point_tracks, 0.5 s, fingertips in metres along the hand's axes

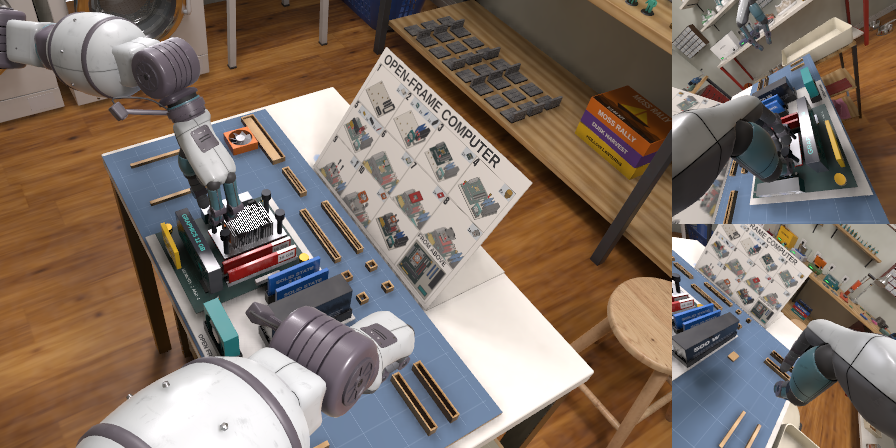R 39 208 816, -8 66 75, 73 -47 49, 8, tips 21 38 153, 23 79 155, 8 55 93. L -224 -31 1098, -7 67 74, -72 -55 43, 24, tips 21 -36 153, 34 -80 154, 9 -80 155. Camera 926, 8 -66 -75
0: (376.1, 331.6, 0.726)
1: (356.9, 385.0, 0.810)
2: (372.0, 372.2, 0.823)
3 thumb: (0.021, 0.038, 0.153)
4 index: (0.023, 0.079, 0.155)
5 middle: (0.008, 0.055, 0.093)
10: (204.6, 155.8, 1.009)
11: (202.6, 199.3, 1.107)
12: (217.9, 212.5, 1.089)
13 thumb: (0.021, -0.036, 0.153)
14 index: (0.034, -0.080, 0.154)
15 middle: (0.009, -0.080, 0.155)

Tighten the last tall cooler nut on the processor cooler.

0: (376.1, 331.4, 0.727)
1: (357.0, 384.8, 0.810)
2: (372.0, 372.1, 0.824)
10: (203.9, 158.5, 1.010)
11: (204.3, 202.5, 1.108)
12: (216.1, 212.9, 1.093)
13 thumb: (0.021, -0.041, 0.153)
14 index: (0.034, -0.076, 0.154)
15 middle: (0.009, -0.075, 0.155)
